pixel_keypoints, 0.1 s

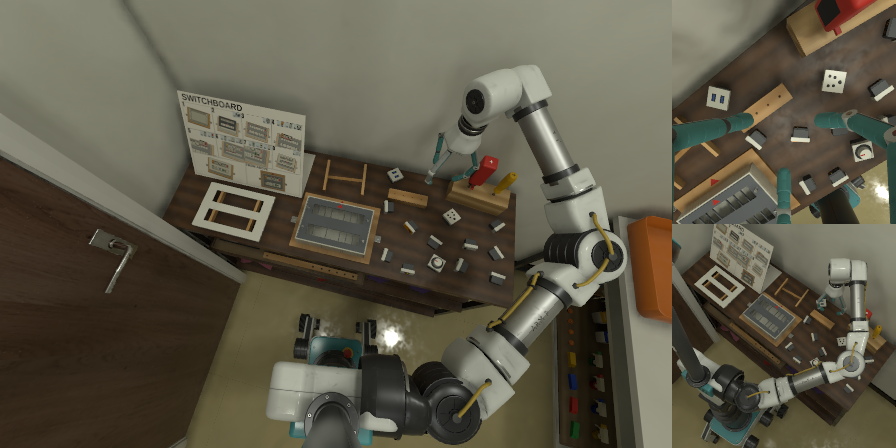R 301 -146 833, 0 36 93, 17 92 -36, 70, tips 0 -42 199, 36 21 199, -34 20 199. Base. Camera 954, 0 -36 -93

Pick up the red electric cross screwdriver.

R633379490614397493617441489t500497500i503501501m495503500
